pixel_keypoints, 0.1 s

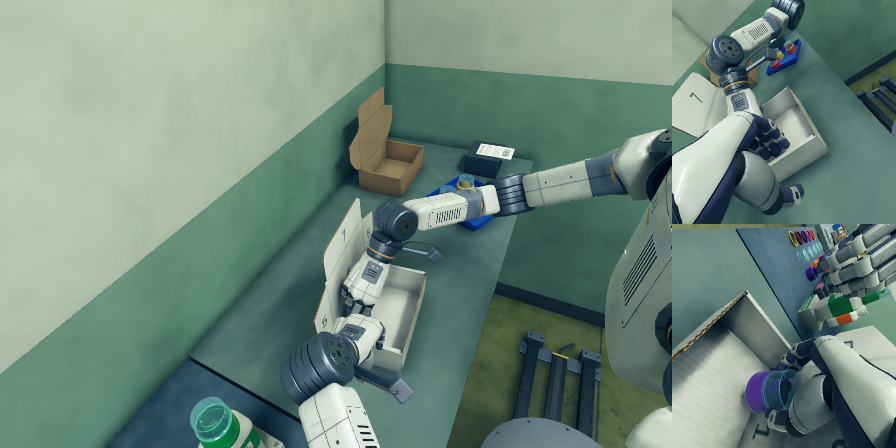R 55 192 852, -22 66 72, -38 62 -68, 46, tips 15 16 124, 24 77 126, 6 78 125, -10 43 56, -22 41 51. L 61 239 669, 16 67 72, -37 72 -59, 48, tips 15 -15 124, 21 -78 125, 4 -78 125, -13 -78 121, -28 -81 109. Base. Camera 1564, -9 -76 -64

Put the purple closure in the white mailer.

R540597526528625517520651530t501512498i499494499m500495499r500499500l500500500 L525652500527729498539672502t500500500i500500500m500500500r500500500l500500501 B500500500
